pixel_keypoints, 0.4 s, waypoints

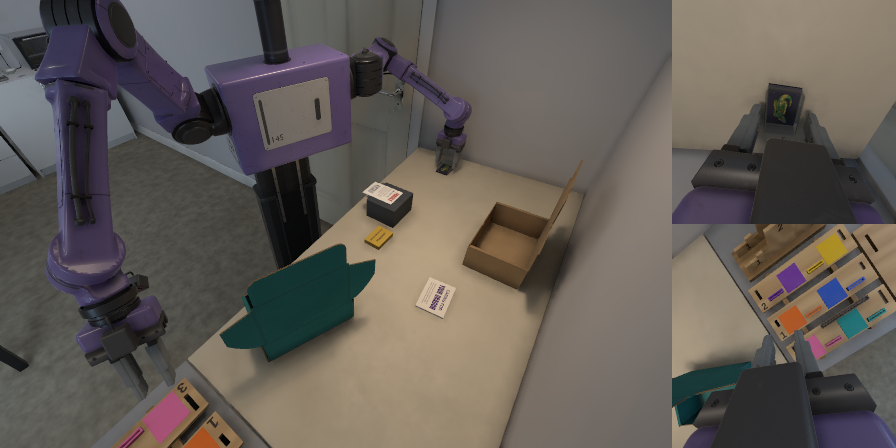R -275 239 479, 28 92 28, -88 36 -31, 30. L 440 -247 1251, 5 73 68, -73 -44 53, 62. Base. Camera 725, -6 -73 -68

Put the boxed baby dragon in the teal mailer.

R283634500 L614369508598406507617416508 B500500500
